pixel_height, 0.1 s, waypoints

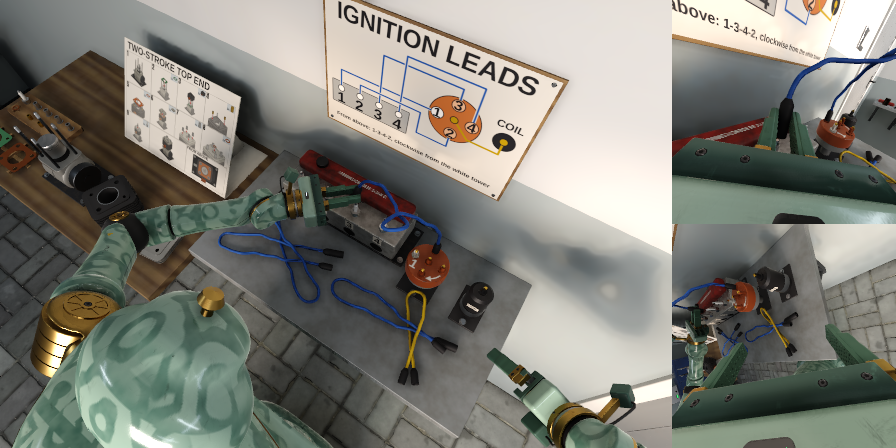R 294 738 130, -16 77 62, 67 55 -51, 110. L 32 783 539, 98 -2 17, 17 0 -98, 16. Base. Camera 948, -1 86 51, 100 1 0

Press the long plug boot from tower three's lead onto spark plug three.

R516378210501500500500 L353195159503500482484 B500500500
